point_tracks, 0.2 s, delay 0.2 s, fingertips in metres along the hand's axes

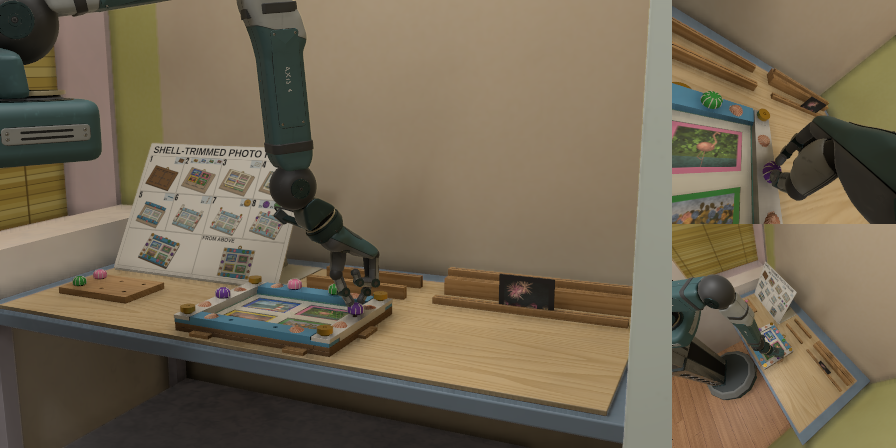R 35 129 1361, 3 98 18, 91 -10 39, 1, tips 14 35 122, 18 58 123, 7 44 71. Base. Camera 1259, -1 -98 -19
0: (353.3, 229.3, 1.339)
1: (349.6, 298.4, 1.357)
2: (360.5, 296.7, 1.365)
3 thumb: (0.014, 0.035, 0.122)
4 index: (0.018, 0.058, 0.123)
5 middle: (0.007, 0.044, 0.071)
base: (0.000, 0.000, 0.000)

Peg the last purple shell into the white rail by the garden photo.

0: (352.3, 233.3, 1.340)
1: (348.4, 302.3, 1.358)
2: (358.8, 300.7, 1.366)
3 thumb: (0.016, 0.044, 0.119)
4 index: (0.018, 0.048, 0.120)
5 middle: (0.007, 0.044, 0.070)
